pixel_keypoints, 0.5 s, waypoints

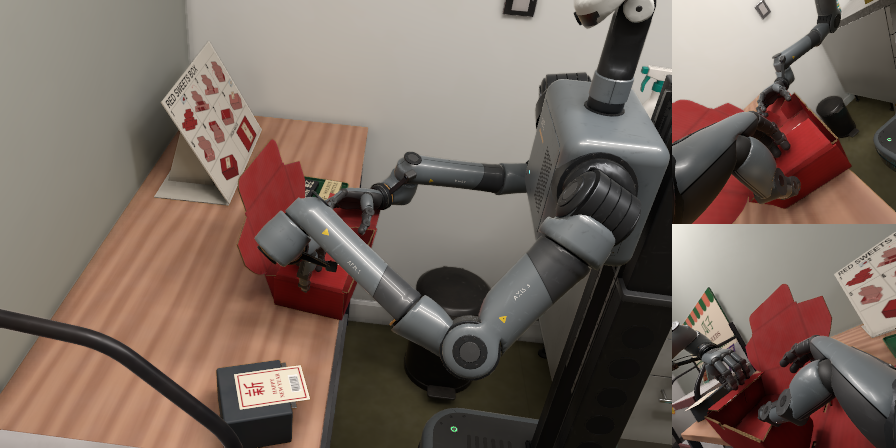R 21 0 1505, -25 72 -64, -92 -38 -8, 66, tips 25 9 125, 27 90 125, 6 92 124, -20 129 106. L -52 101 1333, -2 72 69, -27 66 -70, 40, tips 17 -18 123, 26 -75 125, 6 -74 124, -15 -75 121. Base. Camera 931, 6 -82 -56

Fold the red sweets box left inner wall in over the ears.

R519449504527515504489492504t493494498i500500499m500499500r502479511 L472511501468593500477557503t500500500i500500500m500499500r500501500 B500500500
